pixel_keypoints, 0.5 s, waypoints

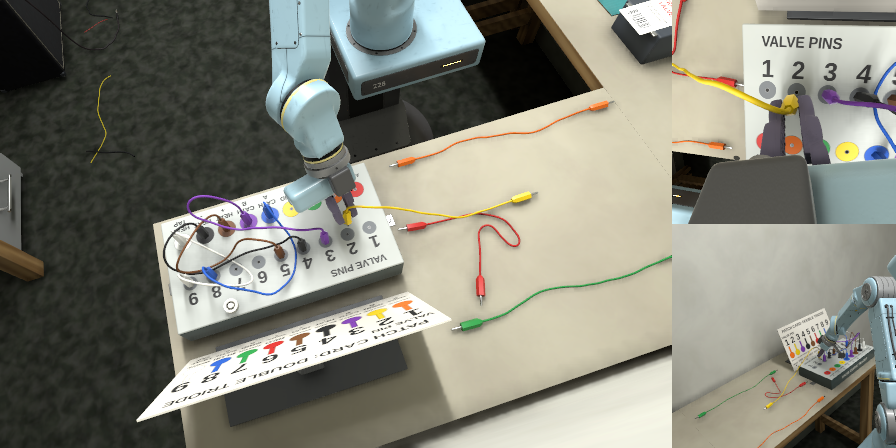R 20 -22 732, 33 74 59, -85 51 -15, 13. Camera 780, -7 -42 -91

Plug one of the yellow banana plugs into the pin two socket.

R486397518517483514507491516
